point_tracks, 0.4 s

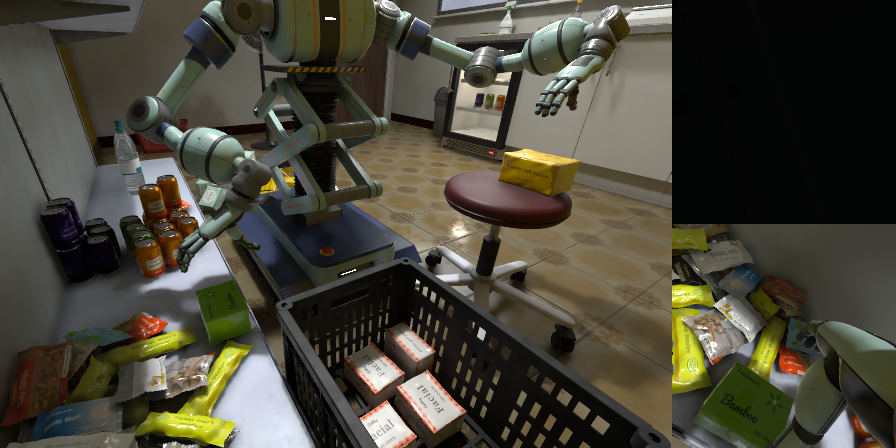R -263 88 749, -1 89 46, -84 24 -48, 96, tips 15 -37 106, 21 130 107, 4 130 108, -13 131 104. L 546 -270 797, -2 89 46, 83 -25 51, 96, tips 15 36 106, 21 -130 107, 4 -131 108, -13 -131 104. Camera 731, 1 -89 -45
0: (213.9, 214.5, 0.694)
1: (246.4, 253.7, 0.777)
2: (196.0, 268.4, 0.721)
3: (0.015, -0.037, 0.106)
4: (0.021, 0.130, 0.107)
5: (0.004, 0.130, 0.108)
6: (-0.013, 0.131, 0.104)
10: (572.1, 60.0, 0.742)
11: (565.9, 112.6, 0.827)
12: (543.4, 116.0, 0.768)
13: (0.015, 0.036, 0.106)
14: (0.021, -0.130, 0.107)
15: (0.004, -0.131, 0.108)
16: (-0.013, -0.131, 0.104)

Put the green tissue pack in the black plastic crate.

0: (213.2, 216.3, 0.699)
1: (245.8, 255.4, 0.781)
2: (195.4, 269.5, 0.727)
3: (0.016, -0.037, 0.106)
4: (0.021, 0.131, 0.107)
5: (0.004, 0.131, 0.108)
10: (572.4, 60.5, 0.745)
11: (566.7, 113.0, 0.828)
12: (543.0, 116.1, 0.772)
13: (0.015, 0.036, 0.107)
16: (-0.013, -0.130, 0.104)
